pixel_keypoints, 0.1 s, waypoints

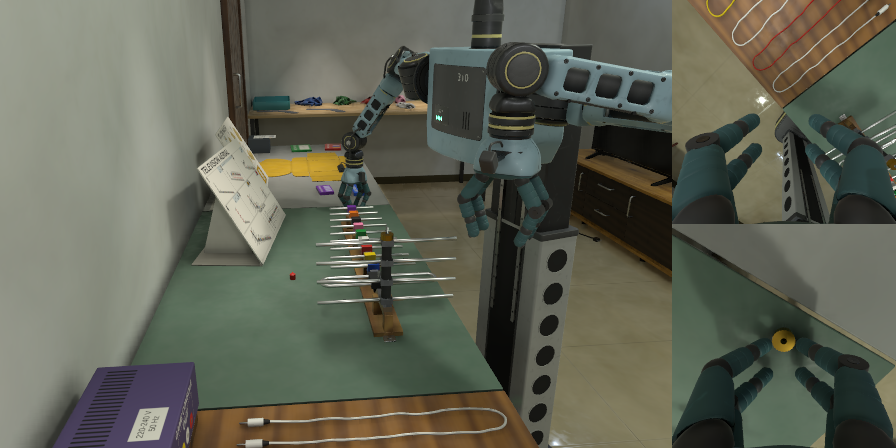R 62 -67 1891, 1 94 34, 82 -20 53, 24, tips 19 -20 131, 19 20 131, -19 20 131, -19 -20 131. L 236 7 786, 1 95 33, -82 -18 54, 50, tips 19 33 131, 19 -33 131, -19 -33 131, -19 33 131. Base. Camera 579, -1 -94 -33

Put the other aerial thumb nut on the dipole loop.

R517423502513475503521473500t500505500i500496500m500495500r500505500 L671383498642500498686513501t500501501i500500500m500500500r500500500 B500500500
